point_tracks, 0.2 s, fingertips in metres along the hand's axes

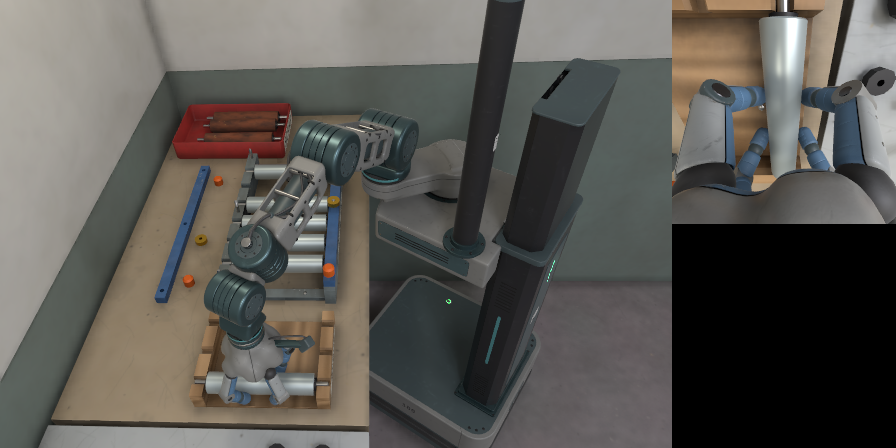R -138 295 977, 5 70 71, -74 51 -45, 59, tips 0 -40 157, 38 0 157, 0 38 157, -40 0 158. Base. Camera 933, -5 -70 -71
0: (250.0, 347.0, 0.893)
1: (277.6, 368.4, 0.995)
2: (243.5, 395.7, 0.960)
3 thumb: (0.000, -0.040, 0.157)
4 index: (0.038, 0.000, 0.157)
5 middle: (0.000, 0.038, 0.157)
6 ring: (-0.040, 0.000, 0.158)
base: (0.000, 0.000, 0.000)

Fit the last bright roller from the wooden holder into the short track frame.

0: (250.0, 347.0, 0.893)
1: (273.4, 371.6, 0.991)
2: (247.9, 392.1, 0.964)
3 thumb: (0.000, -0.015, 0.147)
4 index: (0.002, 0.000, 0.139)
5 middle: (0.000, 0.002, 0.139)
6 ring: (-0.002, 0.000, 0.139)
